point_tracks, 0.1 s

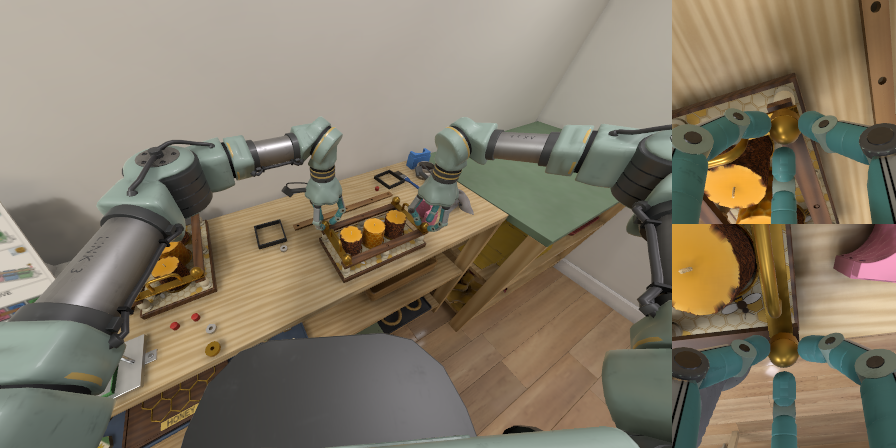R 258 -6 638, 1 70 71, 98 12 -13, 24, tips 0 -20 147, 17 10 147, -17 10 147. L -31 -9 643, 0 70 71, -62 -55 55, 24, tips 0 21 147, 17 -10 146, -17 -10 147. Base. Head -4 45. Camera 552, 0 -70 -71
0: (439.2, 186.5, 0.552)
1: (417.5, 220.0, 0.641)
2: (433.6, 221.9, 0.635)
3: (0.000, -0.020, 0.147)
4: (0.017, 0.010, 0.147)
5: (-0.017, 0.010, 0.147)
10: (322.4, 185.5, 0.558)
11: (319.6, 215.8, 0.655)
12: (328.7, 224.2, 0.631)
13: (0.000, 0.021, 0.147)
14: (0.017, -0.010, 0.146)
15: (-0.017, -0.010, 0.147)
base: (0.000, 0.000, 0.000)
head: (-0.065, 0.786)

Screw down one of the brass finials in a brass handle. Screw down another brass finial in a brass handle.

0: (439.6, 187.2, 0.553)
1: (418.3, 222.1, 0.637)
2: (433.2, 221.0, 0.640)
3: (0.000, -0.020, 0.146)
10: (322.5, 185.9, 0.560)
11: (318.1, 217.1, 0.654)
12: (330.3, 223.3, 0.636)
14: (0.017, -0.009, 0.146)
15: (-0.017, -0.009, 0.146)
